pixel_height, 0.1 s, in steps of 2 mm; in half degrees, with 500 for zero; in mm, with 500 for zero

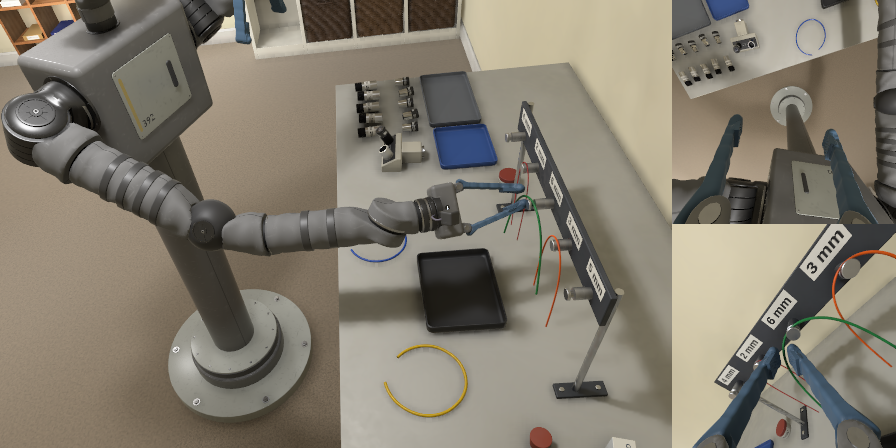R 265 714 730, 99 1 17, 12 67 -74, 12. L -204 477 1055, 0 100 0, -44 0 -90, 124. Camera 1752, -8 71 70, 99 11 0

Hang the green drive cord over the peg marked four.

R518196519500501500500 L261021637
